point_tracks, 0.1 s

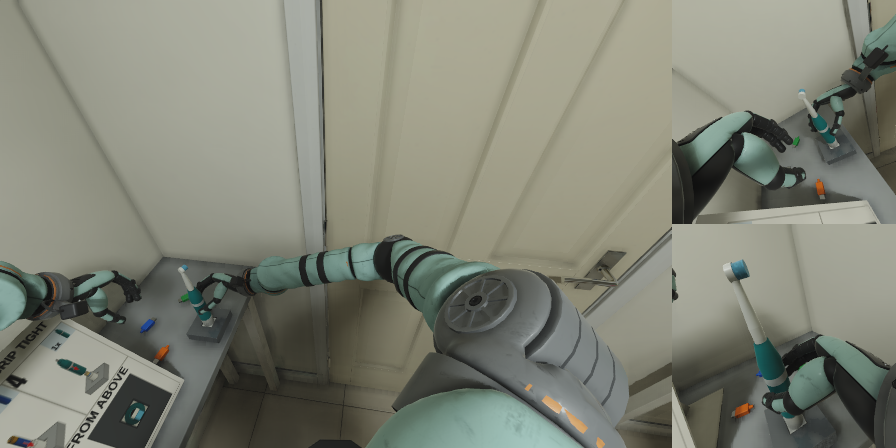R -328 190 658, -69 71 -13, -63 -50 59, 34, tips 12 16 104, 18 62 105, 3 63 105. L -386 153 505, 16 75 64, 11 63 -77, 33, tips 13 -17 104, 21 -62 106, 5 -62 106. Base. Camera 677, 1 -77 -64
0: (235.0, 265.5, 0.673)
1: (202.1, 310.0, 0.642)
2: (194.5, 294.7, 0.674)
3: (0.012, 0.016, 0.104)
4: (0.018, 0.062, 0.105)
5: (0.003, 0.063, 0.105)
10: (74.7, 263.9, 0.428)
11: (117.9, 319.4, 0.485)
12: (131.5, 294.6, 0.525)
13: (0.013, -0.017, 0.104)
14: (0.021, -0.062, 0.106)
15: (0.005, -0.062, 0.106)
base: (0.000, 0.000, 0.000)

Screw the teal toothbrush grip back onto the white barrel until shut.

0: (232.0, 260.0, 0.694)
1: (207.5, 307.8, 0.649)
2: (194.2, 296.3, 0.674)
3: (0.013, 0.015, 0.104)
4: (0.018, 0.063, 0.105)
10: (74.3, 264.0, 0.427)
11: (117.5, 319.7, 0.484)
12: (131.3, 294.7, 0.525)
